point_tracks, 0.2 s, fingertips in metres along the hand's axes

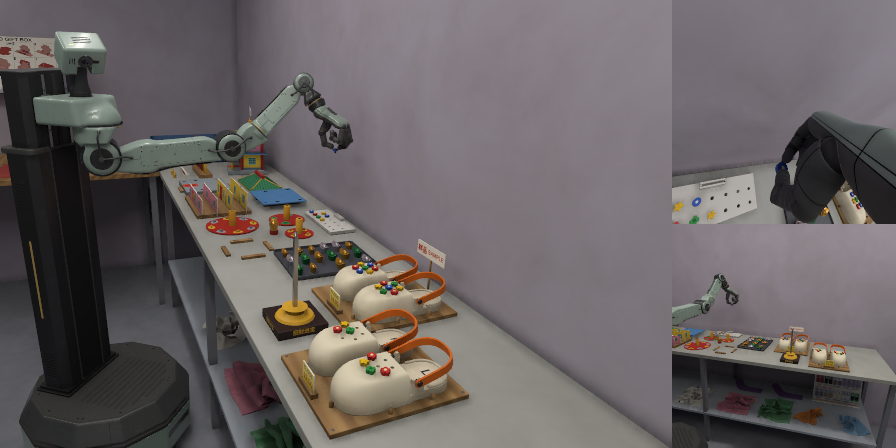R 0 -272 1897, -4 95 32, 97 11 -23, 4, tips 22 38 129, 24 70 131, 8 53 82, -13 50 72. Base. Camera 667, 4 -94 -33
0: (336.0, 116.2, 1.858)
1: (331.7, 148.9, 1.900)
2: (338.1, 149.5, 1.894)
3 thumb: (0.022, 0.038, 0.129)
4 index: (0.024, 0.070, 0.131)
5 middle: (0.008, 0.053, 0.082)
6 ring: (-0.013, 0.050, 0.072)
base: (0.000, 0.000, 0.000)

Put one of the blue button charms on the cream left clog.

0: (336.1, 116.2, 1.857)
1: (332.3, 149.0, 1.899)
2: (337.6, 149.4, 1.894)
3 thumb: (0.022, 0.041, 0.128)
4 index: (0.025, 0.067, 0.130)
6 ring: (-0.013, 0.050, 0.073)
base: (0.000, 0.000, -0.081)
